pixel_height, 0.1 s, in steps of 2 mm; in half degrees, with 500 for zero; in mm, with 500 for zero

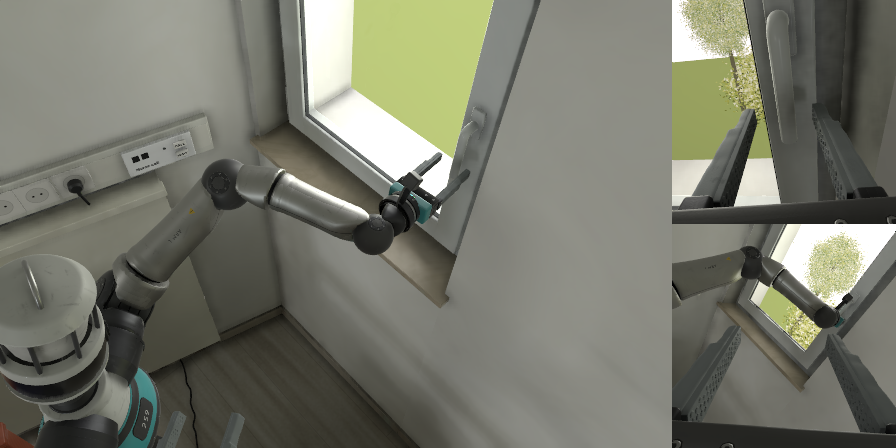R -160 707 212, 20 7 98, 90 -41 -15, 80. L 218 777 708, 67 8 74, 74 1 -67, 52. Camera 2235, 0 80 59, 100 0 0

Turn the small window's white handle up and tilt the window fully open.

R204423764 L457160728500500500483
